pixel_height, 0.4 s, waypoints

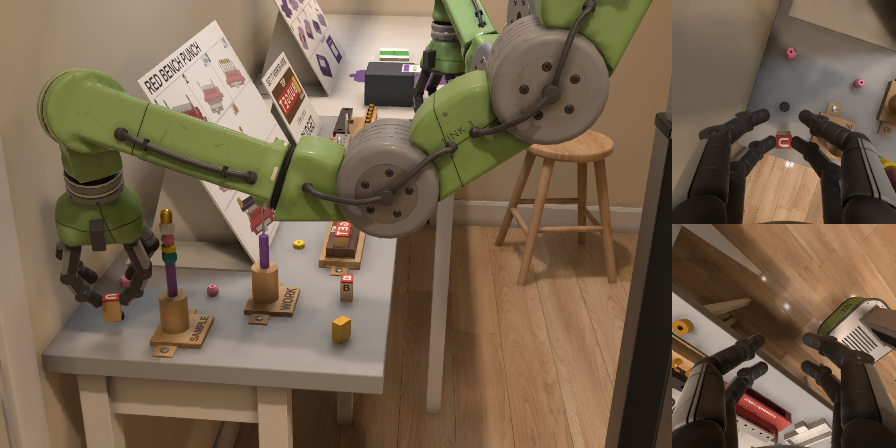R 201 466 1535, 0 100 0, 62 0 -79, 41, tips 18 -28 147, 18 29 147, -18 28 147, -18 -28 146. L -264 476 898, -7 94 33, 98 1 18, 31, tips 18 24 147, 18 -24 147, -18 -16 149, -18 16 149. Base. Camera 542, 0 40 91, 100 0 0

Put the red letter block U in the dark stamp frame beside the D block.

R442118076500500500499t500500500i500500500m500500500r500499500 L118235111499547503501t500501500i500499500m500513496r500487496 B500500500
